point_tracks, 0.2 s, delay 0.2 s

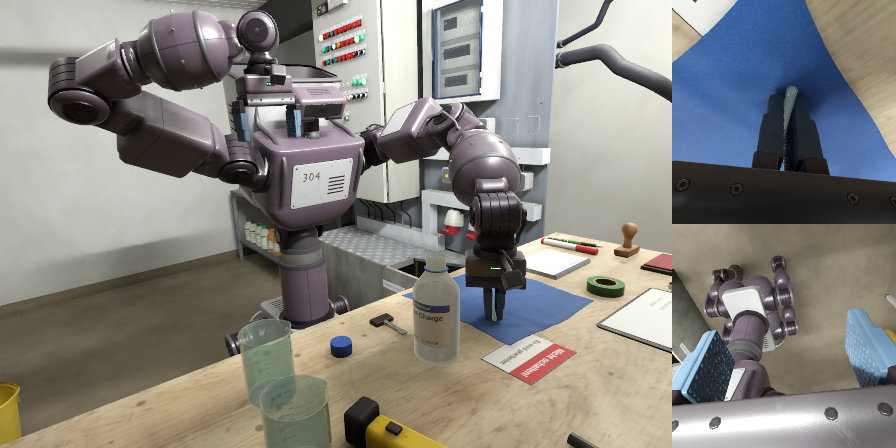R -128 -174 764, 7 97 25, -83 20 -52, 94. L 280 152 709, 7 97 22, -95 0 30, 6. Camera 361, -7 -97 -25
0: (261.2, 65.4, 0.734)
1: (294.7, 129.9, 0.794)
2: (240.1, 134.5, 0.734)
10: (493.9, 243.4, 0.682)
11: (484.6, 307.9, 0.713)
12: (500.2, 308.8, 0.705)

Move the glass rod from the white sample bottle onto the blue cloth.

0: (261.1, 65.3, 0.734)
1: (294.5, 129.8, 0.794)
2: (239.9, 134.3, 0.735)
10: (493.9, 243.1, 0.682)
11: (480.2, 307.2, 0.715)
12: (504.7, 308.8, 0.703)
